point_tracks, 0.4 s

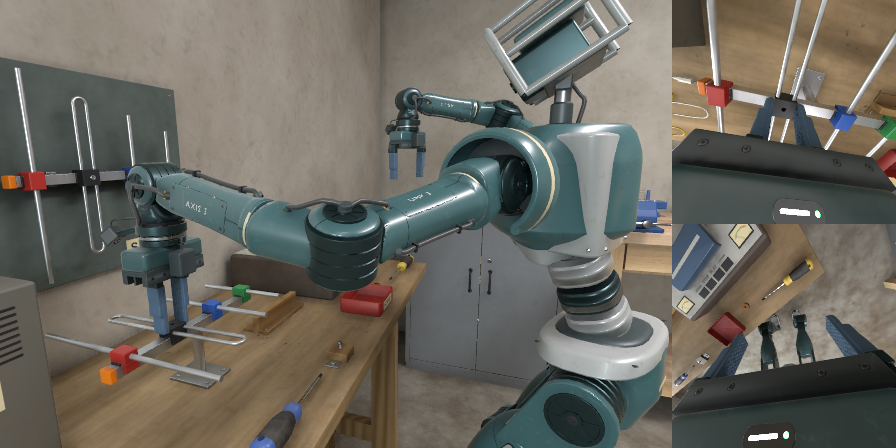R 208 -146 1124, 2 98 18, 75 -13 65, 110. L -252 148 590, 3 98 17, 38 -17 91, 29. Base. Camera 366, -2 -98 -18
0: (406.8, 131.0, 1.102)
1: (391.7, 174.2, 1.081)
2: (419.6, 172.1, 1.166)
10: (162.4, 243.0, 0.569)
11: (182.3, 313.2, 0.612)
12: (157.9, 325.9, 0.567)
base: (0.000, 0.000, 0.000)

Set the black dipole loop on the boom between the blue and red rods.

0: (406.7, 130.9, 1.102)
1: (391.6, 174.2, 1.081)
2: (419.5, 172.0, 1.166)
10: (162.5, 241.2, 0.569)
11: (175.9, 315.0, 0.599)
12: (165.9, 320.2, 0.581)
